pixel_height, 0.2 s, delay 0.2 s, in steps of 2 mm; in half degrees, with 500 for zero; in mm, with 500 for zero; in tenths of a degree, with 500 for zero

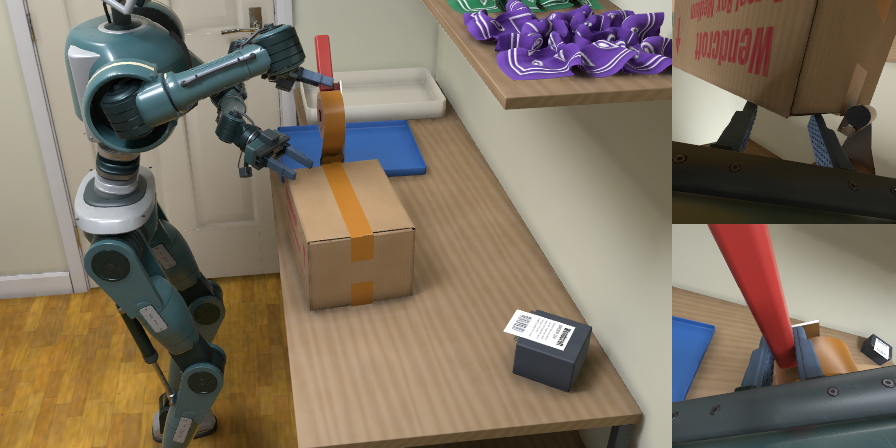R -31 686 1740, 95 32 -2, 16 -53 -83, 22. L -96 841 1606, 80 26 -53, 55 1 83, 56. Base. Camera 1828, -1 53 85, 100 1 0

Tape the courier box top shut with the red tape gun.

R331066601526500505478 L299174485503500506501 B500500500
